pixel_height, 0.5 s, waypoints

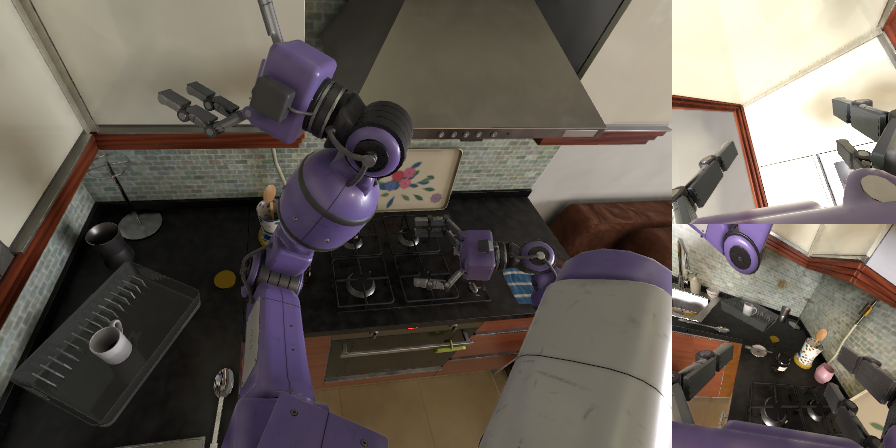R 231 615 459, -95 26 17, 12 -19 97, 128. L -155 154 409, -90 -28 33, -35 92 -16, 128. Camera 931, 6 75 66, 100 -8 0

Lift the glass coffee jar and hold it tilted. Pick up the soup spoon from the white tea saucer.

R413252316500500500500 L276110641432516566500
